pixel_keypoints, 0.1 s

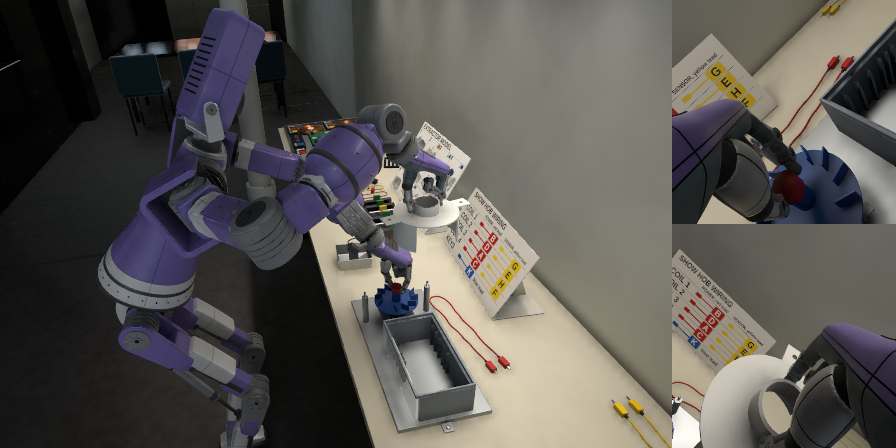R 188 -44 1006, 7 87 49, 94 -23 27, 33, tips 15 14 124, 15 80 125, 7 45 63, -10 43 56. L 158 163 1256, 6 87 49, -99 0 12, 4, tips 2 -33 124, 27 -60 126, 7 -45 70, -10 -42 62. Base. Camera 883, -6 -87 -49

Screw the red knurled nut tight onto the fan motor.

R589386500580470502596464498t501518497i502482497m500500500r500500500 L559534501556591500563591501t497500500i504500499m500500499r500500500 B500500500
